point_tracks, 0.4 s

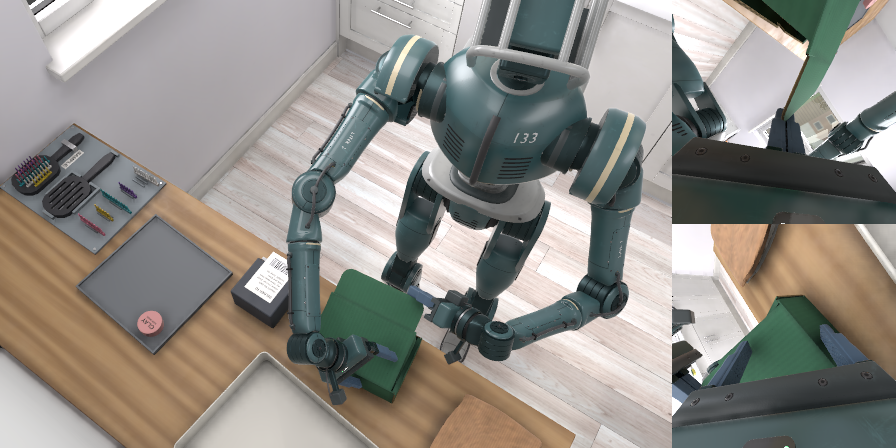R 81 313 1305, 66 36 66, -70 62 36, 96. L 170 147 1307, -67 -38 63, -64 -14 -76, 0. Base. Camera 1380, 0 -52 -86
0: (336.0, 356.8, 1.225)
1: (392.4, 353.9, 1.284)
2: (353.6, 383.0, 1.325)
10: (458.8, 318.1, 1.231)
11: (411.5, 291.0, 1.299)
12: (416.6, 291.4, 1.315)
base: (0.000, 0.000, 0.000)

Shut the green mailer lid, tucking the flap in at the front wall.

0: (336.5, 356.8, 1.226)
1: (393.0, 353.7, 1.284)
2: (354.5, 382.7, 1.326)
10: (455.6, 319.7, 1.253)
11: (409.0, 296.8, 1.327)
12: (415.1, 299.2, 1.345)
